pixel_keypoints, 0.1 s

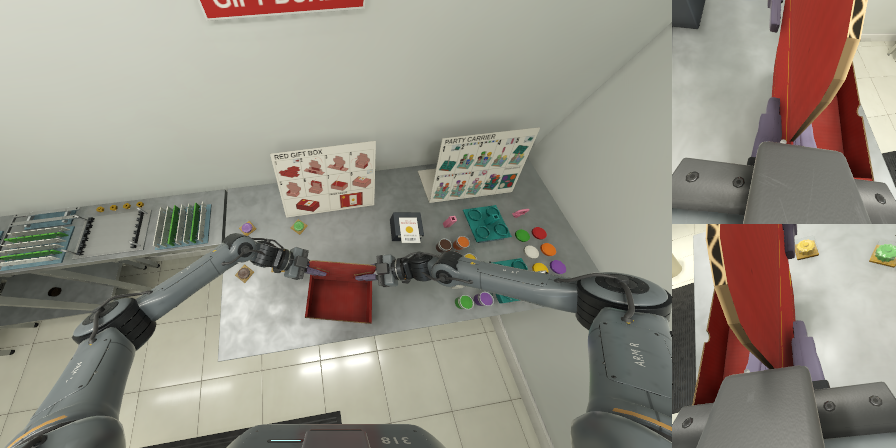R 83 171 769, -85 21 49, 1 -91 40, 19. L -48 162 775, 84 34 43, -15 90 -41, 10. Base. Head 0 66. Camera 1807, 0 -41 -91

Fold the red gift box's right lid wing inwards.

R557567500523579503523566497 L453554500484573502486564497 B506500500
